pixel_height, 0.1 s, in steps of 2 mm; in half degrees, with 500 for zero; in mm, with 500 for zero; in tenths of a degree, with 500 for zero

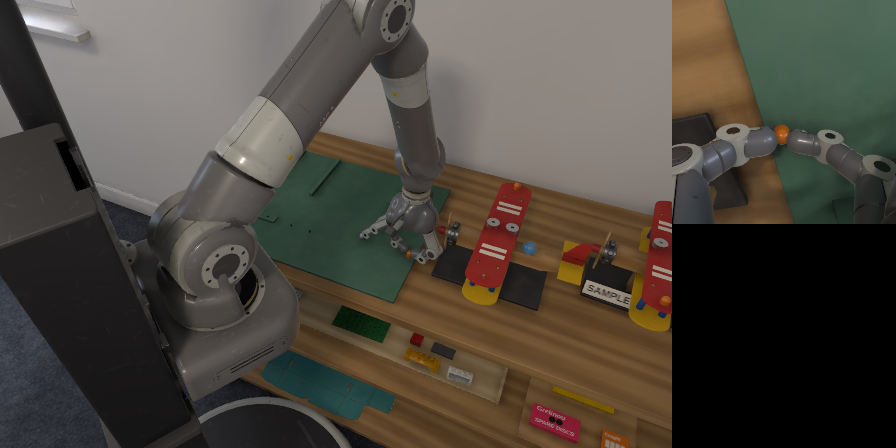R 160 859 838, 0 100 0, -75 0 67, 8, tips 0 -18 158, 30 118 163, 0 13 160, -30 117 163. Base. Camera 1636, -1 67 74, 100 2 0

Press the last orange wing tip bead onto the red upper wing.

R408249393500500500492t500503498i500492506m500494497r500492505
